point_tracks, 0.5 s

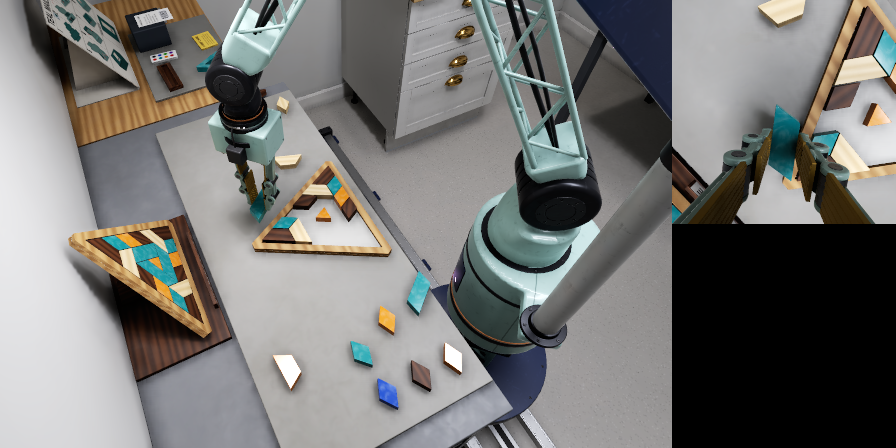R -174 -64 1063, -1 58 82, 93 29 -20, 32. Base. Camera 926, -1 -58 -81
0: (252.4, 159.4, 0.965)
1: (249.5, 192.1, 1.068)
2: (269.9, 198.5, 1.058)
base: (0.000, 0.000, 0.000)

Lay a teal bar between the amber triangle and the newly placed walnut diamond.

0: (298.8, 161.0, 0.972)
1: (294.9, 193.3, 1.076)
2: (310.4, 200.3, 1.063)
